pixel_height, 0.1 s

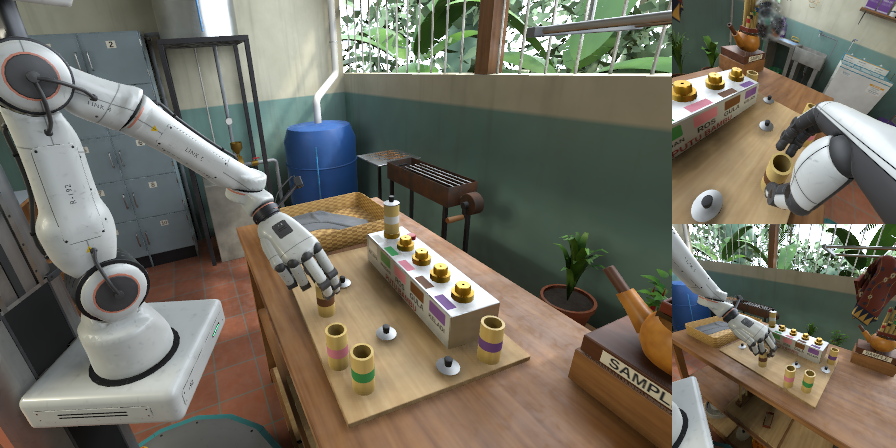R -65 472 705, 32 95 6, 47 -11 -88, 55, tips 21 27 176, 33 104 178, 9 103 178, -14 57 93, -30 55 84. Base. Camera 568, -3 42 91, 100 7 0

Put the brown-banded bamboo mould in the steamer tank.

R322286084500500500493t500502500i500495500m500495500r500500500l500500500 B500500500
